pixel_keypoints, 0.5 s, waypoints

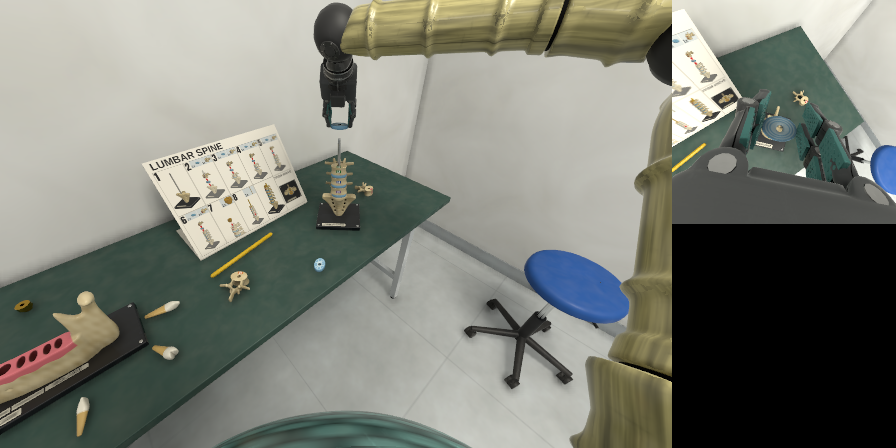R 10 -294 687, 3 23 97, 100 4 -4, 45. Base. Head -6 40. Camera 572, 0 -76 -65

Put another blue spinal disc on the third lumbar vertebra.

R502322550493365542512366542 B500500500
